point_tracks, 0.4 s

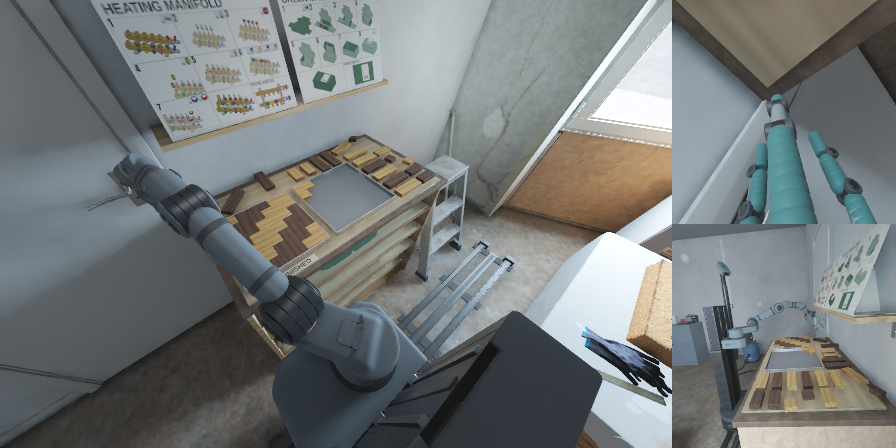R -589 -69 831, -34 21 92, 50 87 -1, 64. Base. Camera 660, 0 -66 -75
0: (164.3, 194.0, 0.721)
1: (170.7, 194.7, 0.832)
2: (181.6, 214.3, 0.831)
base: (0.000, 0.000, 0.000)

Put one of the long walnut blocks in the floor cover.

0: (189.6, 183.7, 0.751)
1: (192.5, 185.7, 0.862)
2: (203.1, 204.7, 0.860)
